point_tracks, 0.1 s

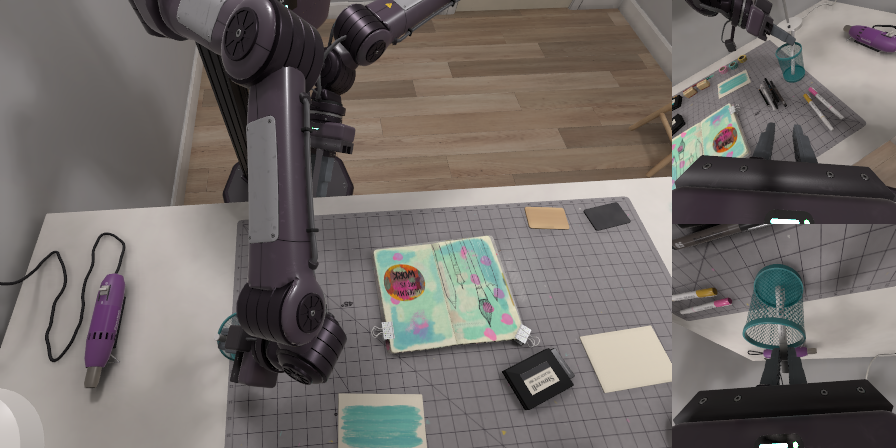R -171 184 576, -69 18 70, -14 92 -37, 10. L -41 -66 676, -17 97 19, -84 -24 49, 25. Camera 718, 1 -47 -88
0: (269.8, 342.1, 0.492)
1: (230.1, 328.8, 0.582)
2: (225.4, 348.4, 0.571)
10: (323.3, 122.0, 0.654)
11: (303.4, 185.3, 0.687)
12: (323.0, 189.8, 0.665)

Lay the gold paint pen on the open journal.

0: (269.6, 342.4, 0.493)
1: (231.9, 321.5, 0.587)
2: (223.4, 356.7, 0.567)
10: (307.6, 130.4, 0.663)
11: (290.2, 193.2, 0.694)
12: (311.1, 197.0, 0.678)
